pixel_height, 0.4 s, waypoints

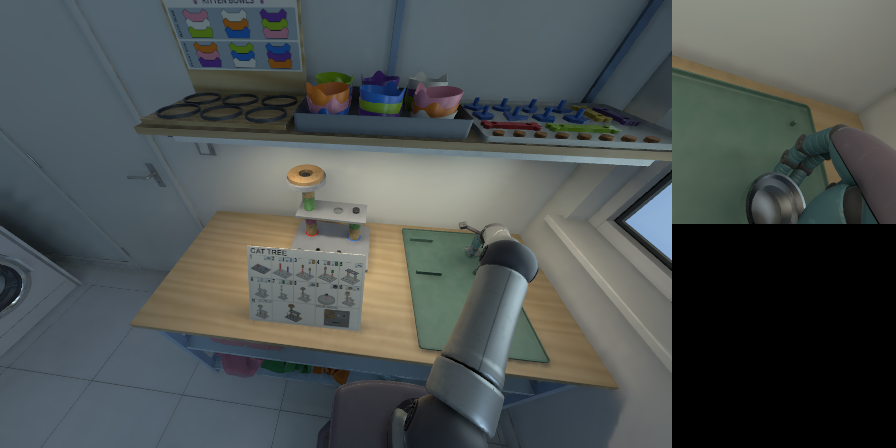R 606 767 638, -1 100 0, 60 0 80, 53, tips 15 12 124, 24 80 126, 6 80 125, -10 42 56, -22 42 51. Base. Camera 864, 0 69 73, 100 0 0

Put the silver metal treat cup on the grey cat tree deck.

R470231209500492500485t501518498i499491499m500491498r500501499l500501499 B500500500
